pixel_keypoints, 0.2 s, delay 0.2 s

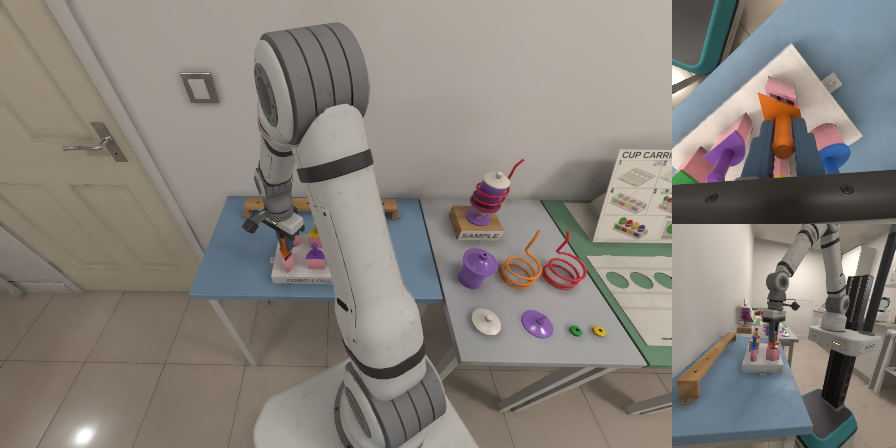R -137 54 809, 0 68 74, -81 -43 40, 15. Base. Head -25 48. Camera 768, 0 -68 -74

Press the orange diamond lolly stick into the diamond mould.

R445493526455540525447533521 B500500500 E501500
